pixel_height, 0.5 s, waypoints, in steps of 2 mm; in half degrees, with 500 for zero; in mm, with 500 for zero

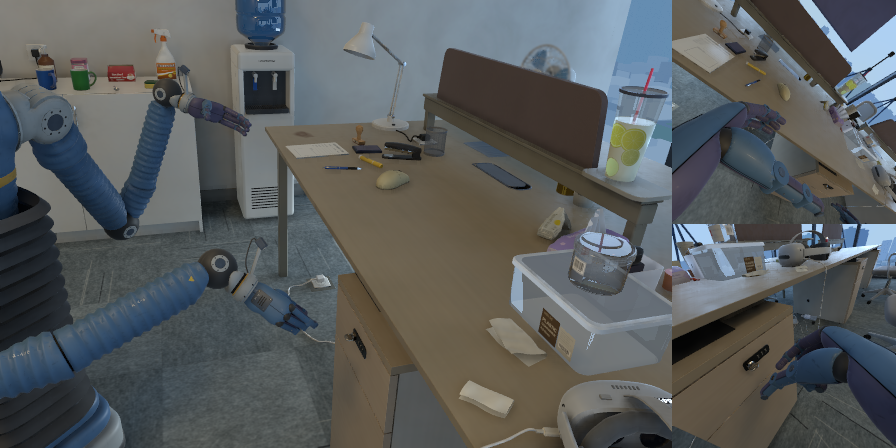R -37 712 992, 61 67 42, 57 0 -82, 19, tips 16 17 144, 15 65 143, 6 36 79, -9 32 71. L -303 411 1532, 58 18 -79, -73 -32 -61, 116, tips 15 27 139, 23 -111 142, 6 -111 142, -11 -111 137. Camera 1379, 2 43 90, 100 -4 0

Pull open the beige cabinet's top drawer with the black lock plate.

R322320325500500500498t499501500i500500500m500498501r500500500 L226121484500500500500
